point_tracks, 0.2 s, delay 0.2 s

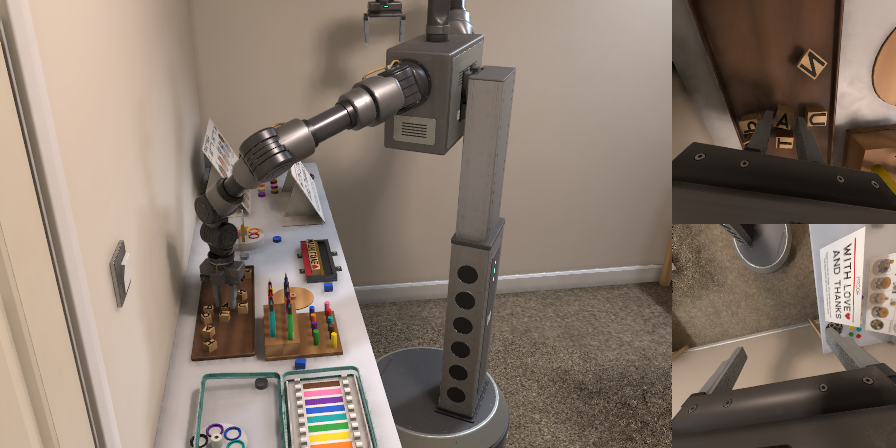R 166 -643 2119, 1 90 43, -99 6 -11, 110. L -298 212 1654, 1 91 42, 97 9 -21, 31. Base. Camera 1706, -1 -91 -42
0: (383.8, 0.8, 2.067)
1: (401.4, 37.0, 2.125)
2: (364.4, 38.1, 2.112)
10: (221.0, 262.5, 1.603)
11: (233.8, 302.6, 1.648)
12: (216.2, 300.4, 1.659)
base: (0.000, 0.000, 0.000)

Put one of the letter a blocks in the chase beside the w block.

0: (383.8, 0.8, 2.067)
1: (401.3, 37.0, 2.125)
2: (364.4, 38.1, 2.112)
10: (221.6, 266.5, 1.608)
11: (228.9, 305.7, 1.657)
12: (222.0, 304.8, 1.661)
